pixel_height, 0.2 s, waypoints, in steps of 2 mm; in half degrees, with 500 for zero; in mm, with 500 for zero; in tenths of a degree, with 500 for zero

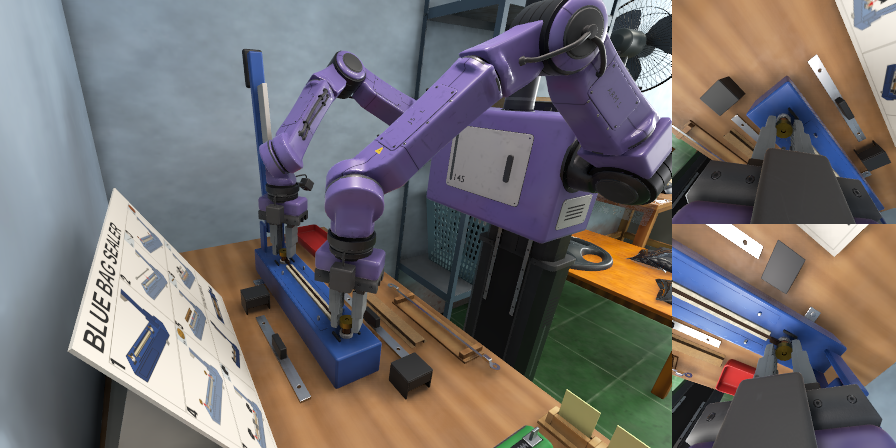R -106 338 684, 0 100 1, -94 0 34, 24. L 28 340 444, 0 100 0, -94 0 33, 24. Base. Camera 1231, 1 37 93, 100 -3 0

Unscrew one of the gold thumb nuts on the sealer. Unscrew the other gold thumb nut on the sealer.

R284249446500478500510 L346318445500479500510 B500500500
